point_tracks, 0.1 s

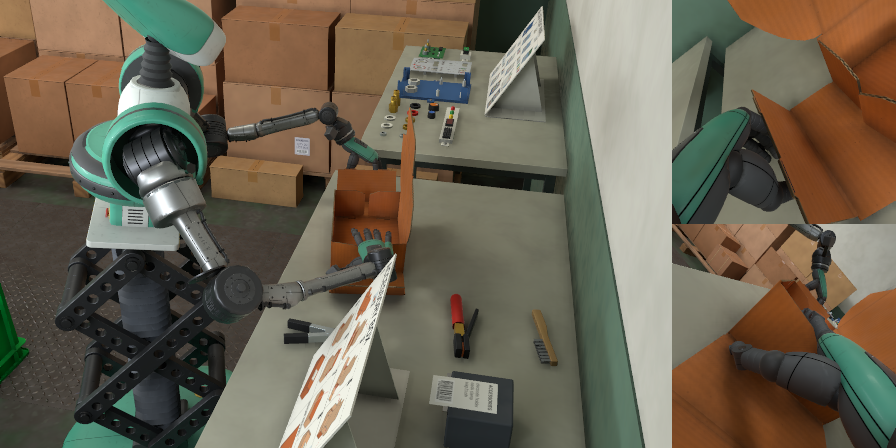R 78 115 1812, 6 57 82, -14 -81 57, 90, tips 85 46 96, 35 149 86, 4 153 102, -18 145 97, -45 123 82. L 76 -105 2133, -3 92 39, -99 -7 9, 31, tips 15 -24 124, 21 -70 126, 4 -70 126, -12 -71 122, -28 -73 109. Base. Camera 993, 2 -87 -49
0: (366.8, 244.1, 1.714)
1: (372.3, 292.5, 1.780)
2: (364.5, 252.8, 1.843)
3: (0.085, 0.046, 0.096)
4: (0.035, 0.149, 0.086)
5: (0.004, 0.153, 0.102)
6: (-0.018, 0.145, 0.097)
7: (-0.045, 0.123, 0.082)
10: (364.6, 143.1, 2.086)
11: (353.3, 184.3, 2.136)
12: (371.9, 185.6, 2.131)
13: (0.015, -0.024, 0.124)
14: (0.021, -0.070, 0.126)
15: (0.004, -0.070, 0.126)
16: (-0.012, -0.071, 0.122)
17: (-0.028, -0.073, 0.109)
base: (0.000, 0.000, 0.000)

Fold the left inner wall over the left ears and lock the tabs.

0: (366.6, 247.1, 1.717)
1: (373.4, 296.5, 1.781)
2: (364.8, 254.7, 1.848)
3: (0.085, 0.036, 0.100)
4: (0.021, 0.146, 0.093)
5: (0.004, 0.154, 0.102)
7: (-0.034, 0.122, 0.087)
10: (364.7, 147.7, 2.091)
11: (353.5, 188.7, 2.141)
12: (371.8, 190.0, 2.136)
13: (0.015, -0.023, 0.124)
16: (-0.013, -0.071, 0.122)
